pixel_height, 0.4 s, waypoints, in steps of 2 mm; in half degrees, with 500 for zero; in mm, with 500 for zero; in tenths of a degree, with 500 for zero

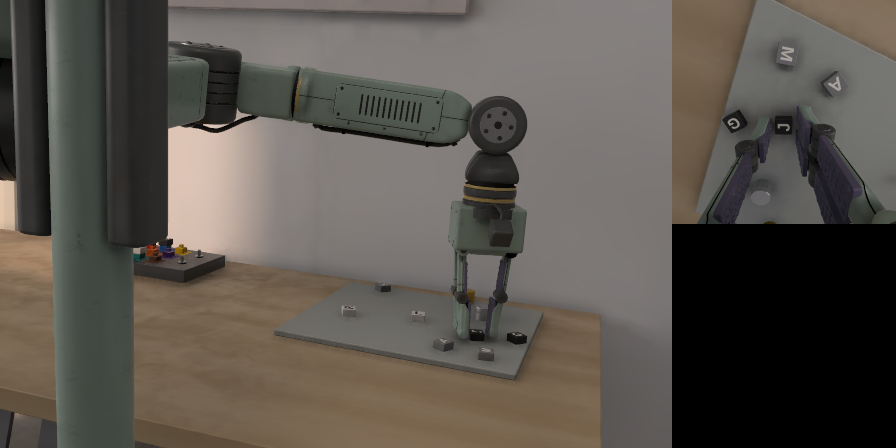R 194 275 903, 0 100 -1, -100 0 -2, 25. Base. Camera 1027, 1 18 98, 100 -6 0

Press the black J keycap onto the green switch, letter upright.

R476322374500501500475 B500500500
